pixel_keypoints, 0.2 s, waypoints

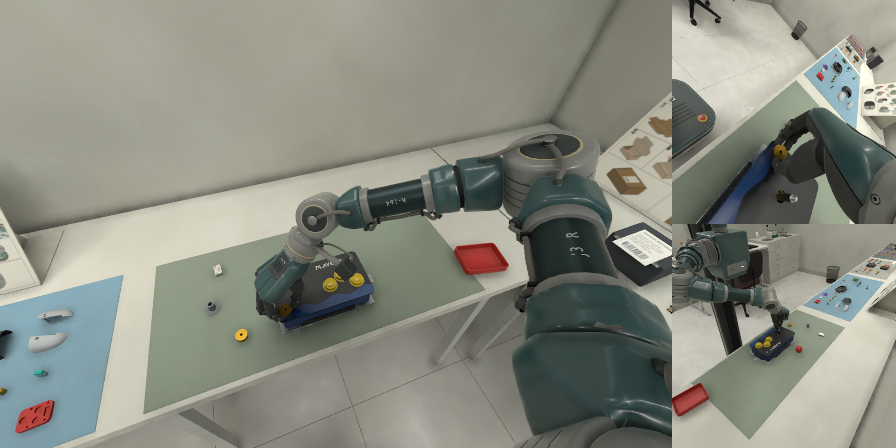R -102 170 581, 1 69 72, -83 41 -38, 16, tips 15 30 124, 24 62 126, 6 62 125, -10 41 57, -22 41 51. Base. Head -20 46. Camera 600, 0 -70 -72

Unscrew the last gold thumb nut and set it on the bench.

R440575499452618499446631500t502518494i498488496m500491496r499501499l500501499 B500500500
